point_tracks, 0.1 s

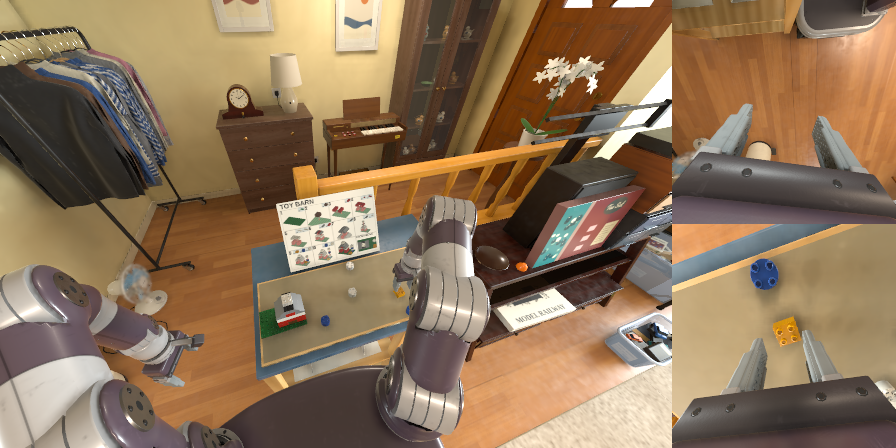R 253 234 850, -1 72 69, -98 12 -14, 46. L -425 396 629, 0 73 69, 3 68 -73, 76. Base. Camera 821, 0 -72 -69
0: (409.2, 266.1, 0.767)
1: (409.9, 283.4, 0.854)
2: (393.4, 286.2, 0.845)
10: (160.8, 349.3, 0.547)
11: (175.3, 384.6, 0.594)
12: (191.2, 345.3, 0.664)
base: (0.000, 0.000, 0.000)

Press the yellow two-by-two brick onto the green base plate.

0: (409.4, 266.5, 0.767)
1: (410.3, 283.5, 0.855)
2: (393.8, 286.4, 0.846)
10: (160.6, 349.3, 0.547)
11: (175.2, 384.7, 0.594)
12: (191.1, 345.4, 0.664)
